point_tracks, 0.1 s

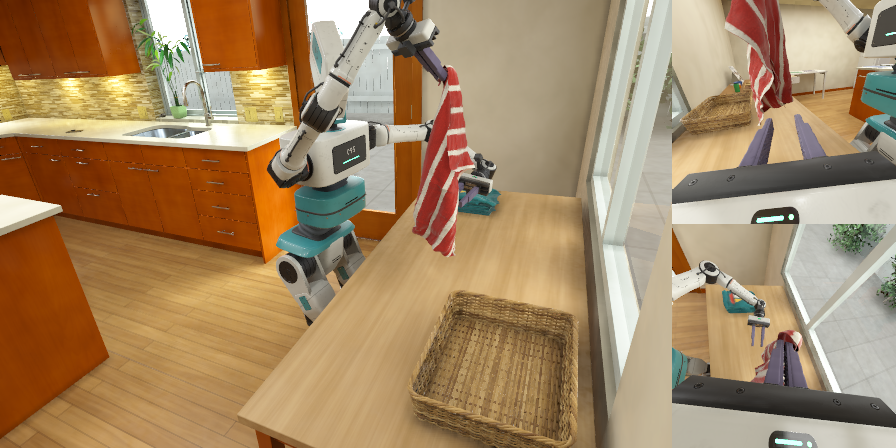R 288 -411 1139, 67 45 59, 61 11 -78, 3. L 420 -81 1456, -64 49 -59, -76 -31 57, 40. Base. Camera 1558, -8 -90 -42
0: (415.3, 43.3, 1.069)
1: (436.1, 74.8, 1.148)
2: (442.9, 73.4, 1.130)
10: (469.5, 185.3, 1.527)
11: (446.4, 197.8, 1.474)
12: (462.1, 202.5, 1.439)
base: (0.000, 0.000, 0.000)

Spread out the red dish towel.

0: (415.3, 43.2, 1.068)
1: (435.8, 74.8, 1.149)
2: (443.3, 73.3, 1.129)
10: (468.0, 187.5, 1.515)
11: (444.6, 199.1, 1.459)
12: (460.3, 205.0, 1.427)
